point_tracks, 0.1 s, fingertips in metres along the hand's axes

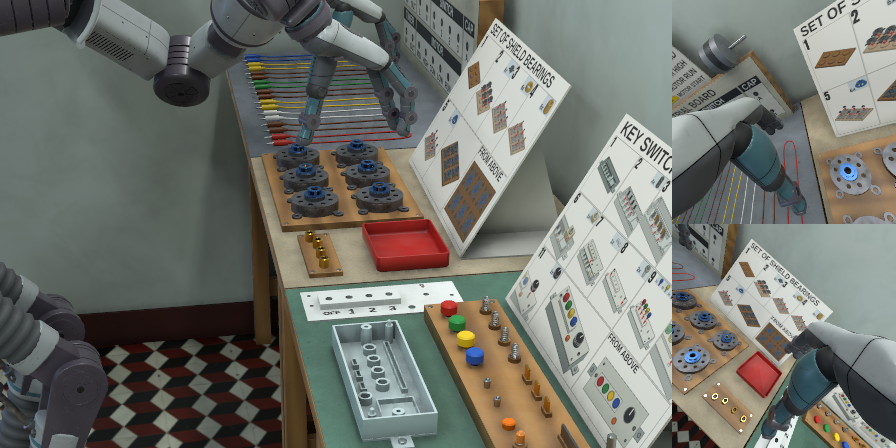R 23 -136 1575, 1 92 40, 92 -16 36, 119, tips 21 -14 152, 30 130 154, 6 130 155. L 41 -290 2071, 1 92 40, -92 16 -36, 119, tips 21 13 152, 30 -130 154, 6 -130 154. Base. Camera 707, -1 -92 -40
0: (351.3, 42.7, 1.528)
1: (305.6, 133.0, 1.550)
2: (395.7, 119.9, 1.601)
3 thumb: (0.021, -0.014, 0.152)
4 index: (0.030, 0.130, 0.154)
5 middle: (0.006, 0.130, 0.155)
10: (357.4, 1.6, 2.023)
11: (322.6, 70.5, 2.046)
12: (391.0, 62.1, 2.096)
13 thumb: (0.021, 0.013, 0.152)
14 index: (0.030, -0.130, 0.154)
15 middle: (0.006, -0.130, 0.154)
base: (0.000, 0.000, 0.000)

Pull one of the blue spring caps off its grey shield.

0: (351.4, 42.6, 1.527)
1: (305.7, 133.0, 1.550)
2: (395.8, 119.8, 1.601)
base: (-0.002, 0.000, 0.000)
